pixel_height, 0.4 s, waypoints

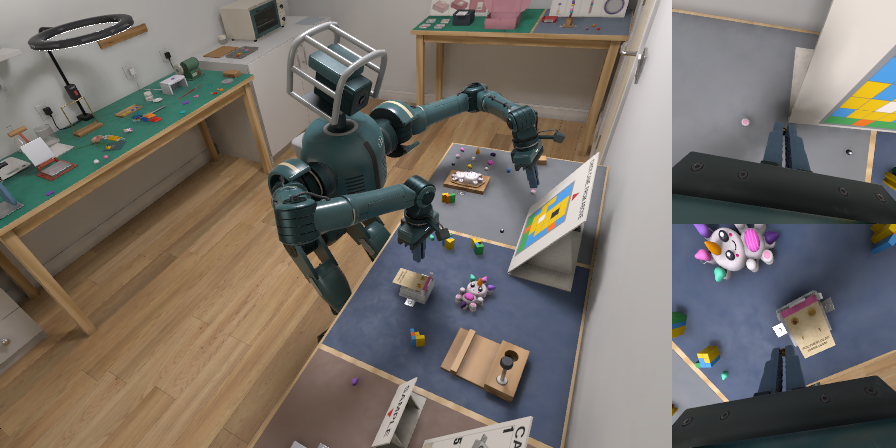R 120 774 755, 1 100 0, -71 0 -71, 6. L 506 769 1013, 27 94 -20, -60 0 -80, 6. Base. Camera 859, -8 64 76, 99 13 0

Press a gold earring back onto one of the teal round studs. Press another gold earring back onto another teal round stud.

R408272078500499500495 L508196089500501501494 B500500500
